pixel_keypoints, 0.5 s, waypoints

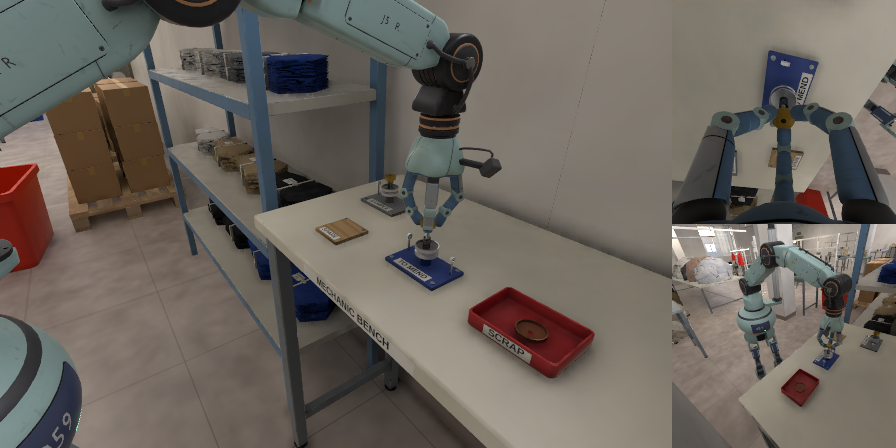R 159 -6 647, 2 89 46, -96 14 -23, 19, tips 0 -18 146, 15 9 146, -16 9 146. Base. Camera 390, -3 -89 -46

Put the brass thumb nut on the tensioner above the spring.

R598395502597495499585498505t500514493i483490490m518490489
